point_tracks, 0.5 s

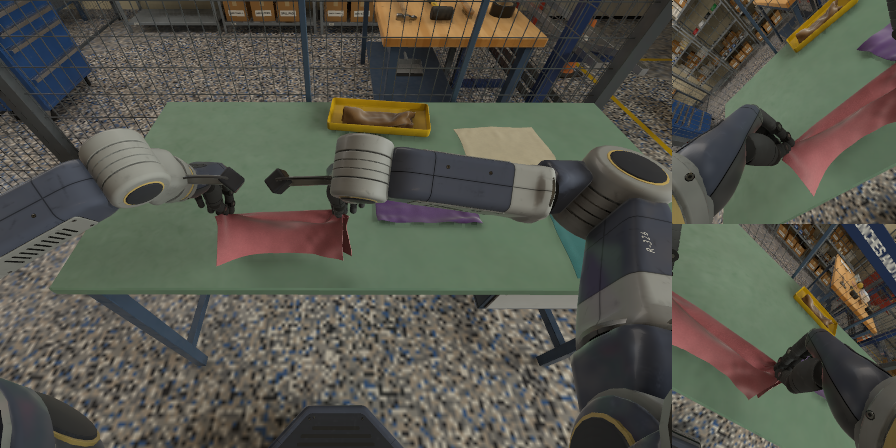R 6 -26 570, 0 60 80, -8 -80 60, 0, tips 17 43 123, 22 49 125, 5 50 126, -12 47 122, -28 49 110. L -211 -27 568, 0 60 80, -7 80 -60, 0, tips 15 -48 122, 23 -51 126, 3 -46 125, -13 -47 121, -28 -49 110. Base. Head 0 52. Camera 1455, 0 -61 -79
0: (338.6, 161.0, 0.474)
1: (338.5, 213.3, 0.564)
2: (337.7, 205.2, 0.576)
3: (0.017, 0.043, 0.123)
4: (0.022, 0.049, 0.125)
5: (0.005, 0.050, 0.126)
6: (-0.012, 0.047, 0.122)
7: (-0.028, 0.049, 0.110)
10: (201.4, 160.3, 0.472)
11: (222.5, 212.9, 0.562)
12: (225.5, 204.8, 0.574)
13: (0.015, -0.048, 0.122)
14: (0.023, -0.051, 0.126)
15: (0.003, -0.046, 0.125)
16: (-0.013, -0.047, 0.121)
17: (-0.028, -0.049, 0.110)
base: (0.000, 0.000, 0.000)
head: (-0.001, 0.909)

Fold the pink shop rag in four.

0: (340.3, 161.2, 0.472)
1: (339.8, 213.5, 0.563)
2: (338.9, 205.4, 0.575)
3: (0.019, 0.069, 0.110)
4: (0.019, 0.032, 0.117)
5: (0.005, 0.040, 0.121)
6: (-0.012, 0.048, 0.122)
10: (202.5, 160.3, 0.470)
11: (223.4, 213.0, 0.560)
12: (226.4, 204.9, 0.572)
13: (0.019, -0.072, 0.109)
14: (0.019, -0.034, 0.117)
15: (0.005, -0.038, 0.120)
17: (-0.028, -0.050, 0.110)
base: (-0.023, -0.079, -0.003)
